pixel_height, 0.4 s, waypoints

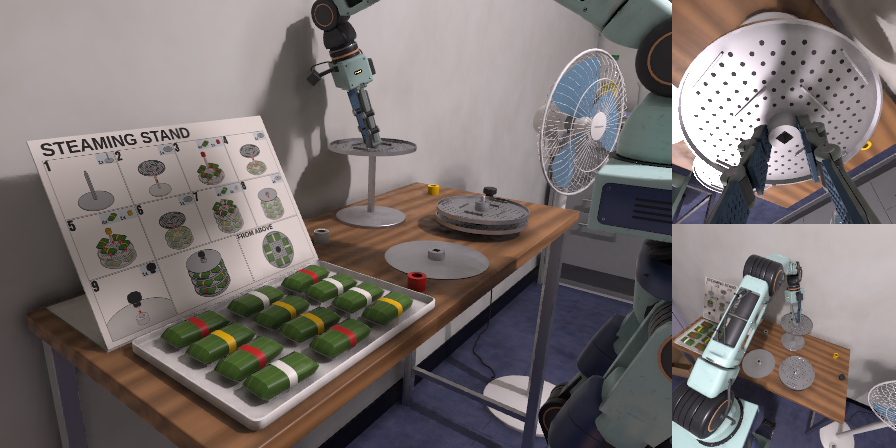R 81 178 1204, 33 94 11, -32 0 95, 30. Base. Camera 379, 0 31 95, 100 -1 0

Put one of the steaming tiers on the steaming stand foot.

R369174109500500500491
